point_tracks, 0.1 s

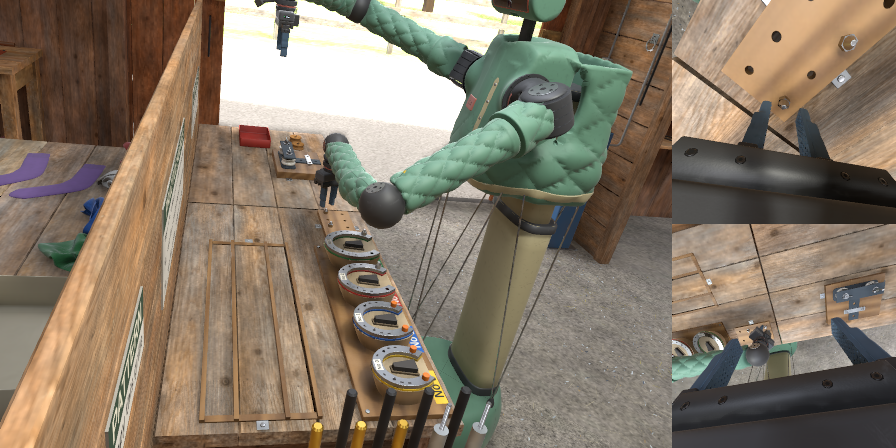R -177 -569 1739, -15 88 44, -19 -47 86, 110. L -31 -75 1868, -15 88 44, -74 19 -64, 32. Base. Camera 1664, 15 -88 -44
0: (284.6, 9.1, 1.685)
1: (282.9, 52.1, 1.683)
2: (278.7, 44.7, 1.795)
10: (331.3, 169.7, 1.815)
11: (320.6, 202.8, 1.851)
12: (331.7, 200.3, 1.884)
base: (0.000, 0.000, 0.000)

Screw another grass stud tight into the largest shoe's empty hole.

0: (284.5, 9.2, 1.686)
1: (282.8, 52.1, 1.683)
2: (278.6, 44.7, 1.795)
10: (331.2, 170.5, 1.816)
11: (320.6, 203.7, 1.852)
12: (331.5, 201.0, 1.886)
